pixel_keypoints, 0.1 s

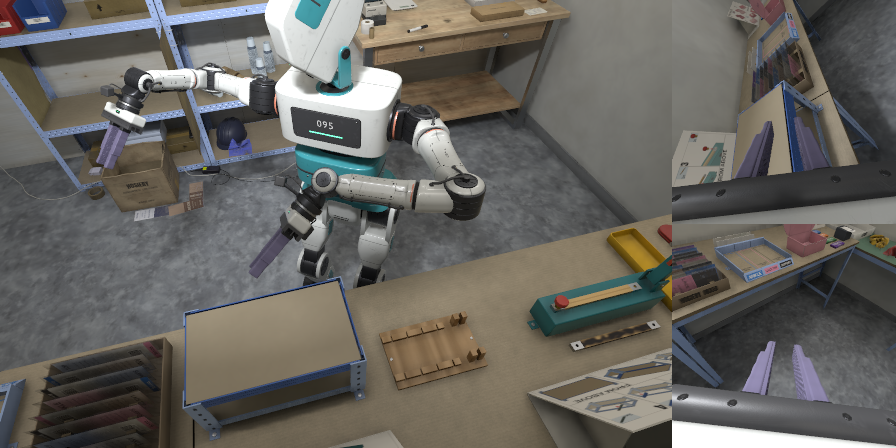R -679 -182 1162, -42 90 8, -82 -42 40, 28. L -186 103 919, -64 77 5, -17 -21 96, 34. Base. Camera 1835, -4 -66 -75

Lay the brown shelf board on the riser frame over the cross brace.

L449484491417538492417548491 B500500500
